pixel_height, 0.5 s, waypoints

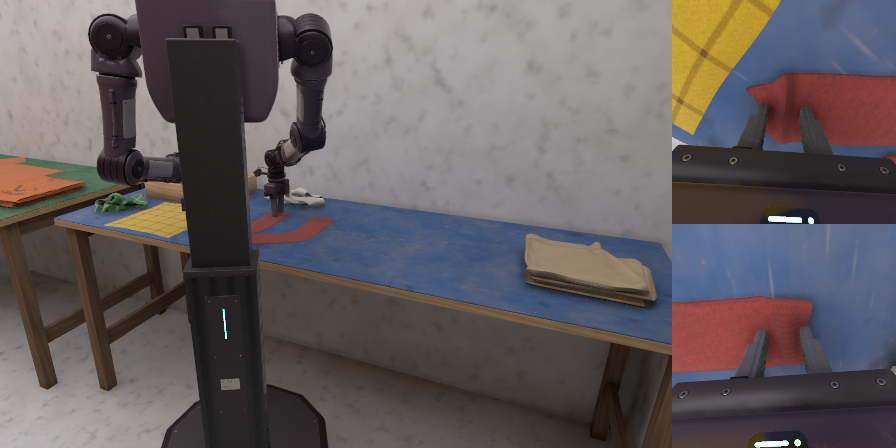R -219 561 1651, 0 100 0, 40 0 92, 34. L -458 562 1469, 0 100 0, 99 0 13, 33. Base. Camera 576, 0 35 94, 100 0 0

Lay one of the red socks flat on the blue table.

R276212013499500501490 L204228014499500500473 B500500500
